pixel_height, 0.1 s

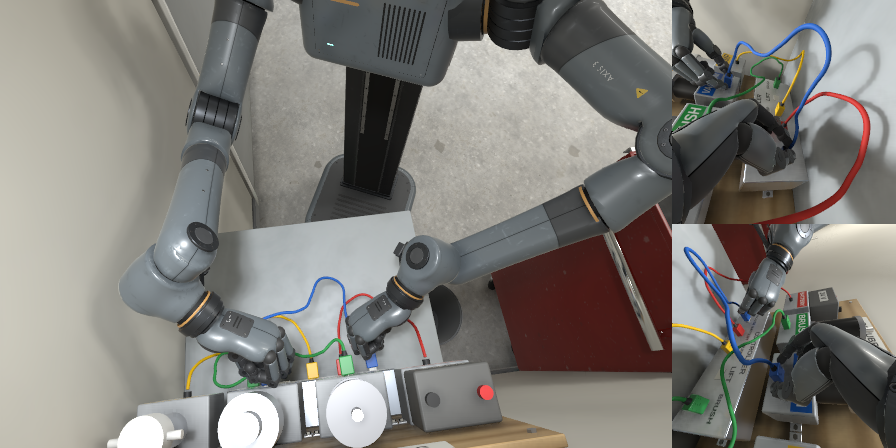R -109 607 -8, 10 76 -65, 99 -15 -2, 16, tips 16 24 123, 25 68 124, 6 44 75, -13 40 67. L 57 731 37, 6 82 -57, 94 14 30, 0, tips 19 -35 122, 24 -54 123, 6 -44 67, -13 -40 59. Base. Camera 792, -1 93 37, 100 1 0

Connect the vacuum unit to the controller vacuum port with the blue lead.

R267375184500500500499t500500500i500500500m500500500r500499500 L370355058499500500500t499490497i499508497m500500497r500500499 B500500500
